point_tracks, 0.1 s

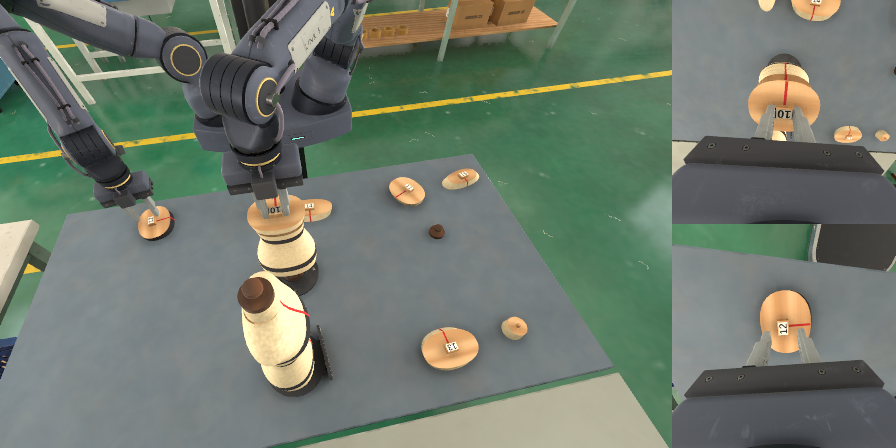R -503 -27 811, 1 59 81, 93 -31 21, 37. L -107 -26 540, 2 59 81, 98 -15 9, 25. Base. Camera 691, -2 -58 -81
0: (117.8, 180.9, 0.713)
1: (133.0, 216.0, 0.805)
2: (155.8, 209.4, 0.817)
10: (259.3, 156.1, 0.442)
11: (286.8, 206.3, 0.542)
12: (261.2, 210.0, 0.538)
base: (0.000, 0.000, 0.000)

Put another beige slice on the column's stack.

0: (117.9, 181.0, 0.713)
1: (133.1, 216.0, 0.805)
2: (155.8, 209.5, 0.817)
10: (258.5, 157.2, 0.442)
11: (279.3, 208.1, 0.540)
12: (267.8, 209.9, 0.539)
